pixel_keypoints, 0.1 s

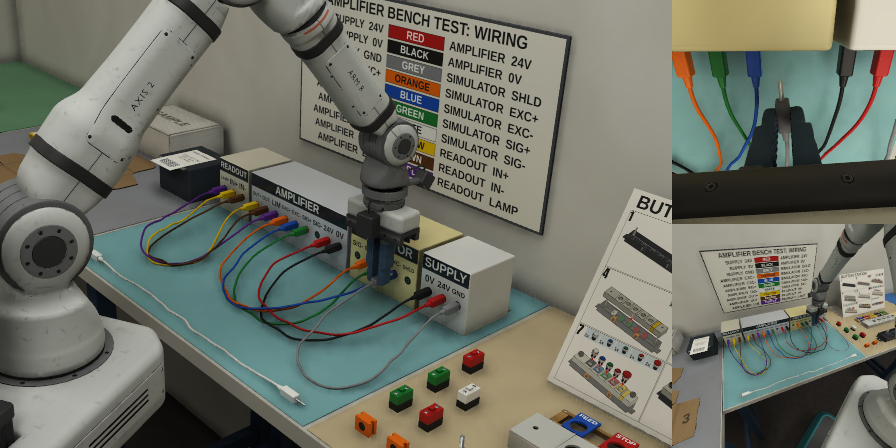R 68 80 1398, -5 92 39, 72 30 -62, 11. Base. Camera 700, 4 -92 -40

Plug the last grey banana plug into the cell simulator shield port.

R555480510546580507556587512
